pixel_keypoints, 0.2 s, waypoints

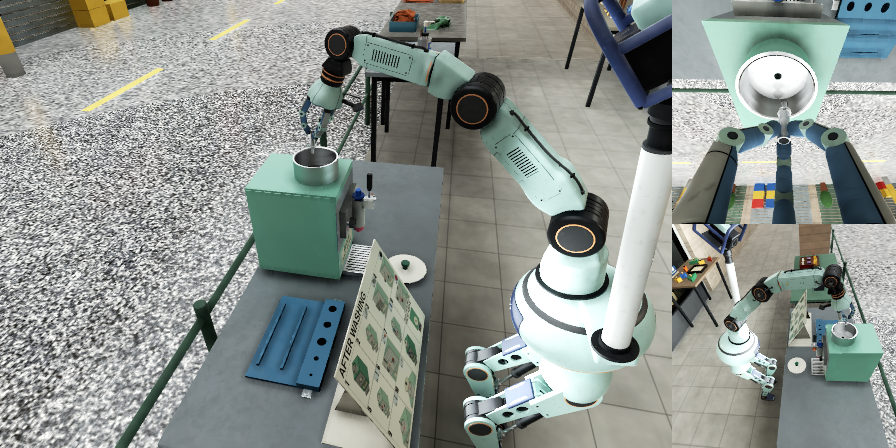R -61 -255 1200, -32 73 61, -64 31 -70, 10, tips 0 -12 146, 11 6 146, -12 7 145. Base. Camera 1714, -4 -80 -59

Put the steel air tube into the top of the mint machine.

R491317521481372518476374524t500512494i485491490m515492491
